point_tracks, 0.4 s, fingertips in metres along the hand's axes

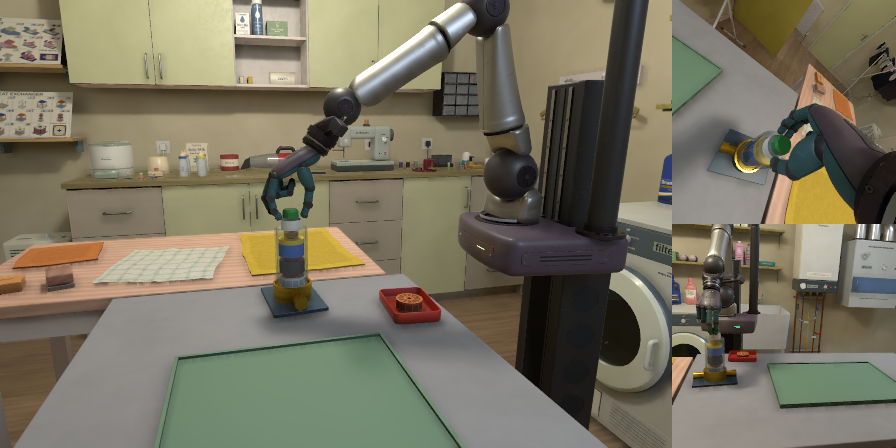R -92 -24 885, 2 97 23, -98 6 -18, 38, tips 15 20 124, 24 73 125, 7 73 125, -10 40 66, -22 39 59. Base. Camera 1187, 0 -97 -22
0: (287.3, 152.1, 0.857)
1: (303.9, 210.6, 0.890)
2: (275.7, 212.2, 0.879)
3 thumb: (0.015, 0.020, 0.124)
4 index: (0.024, 0.073, 0.125)
5 middle: (0.007, 0.073, 0.125)
6 ring: (-0.010, 0.040, 0.066)
7 little: (-0.022, 0.039, 0.059)
base: (0.000, 0.000, 0.000)

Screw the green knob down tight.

0: (286.8, 150.5, 0.857)
1: (299.5, 207.8, 0.905)
2: (278.0, 212.1, 0.863)
4 index: (0.024, 0.072, 0.125)
7 little: (-0.021, 0.039, 0.059)
